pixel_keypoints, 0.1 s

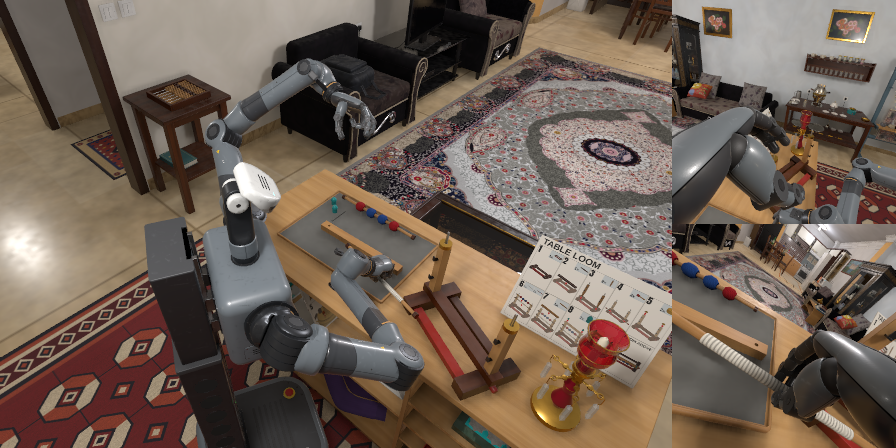R 145 178 1493, 10 64 76, 82 -49 31, 9, tips 16 34 123, 25 60 124, 6 59 124, -14 43 56. L 51 -257 1259, 2 99 -13, -98 4 19, 54, tips 17 -11 123, 27 -82 125, 6 -82 124, -13 -40 67. Base. Camera 1223, 2 -75 -66

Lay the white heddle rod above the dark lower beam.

R549555471549586476554581473t503521492i499489496m500490496r500500500 L516304500503366501531363499t500500500i500500500m500501500r500500500
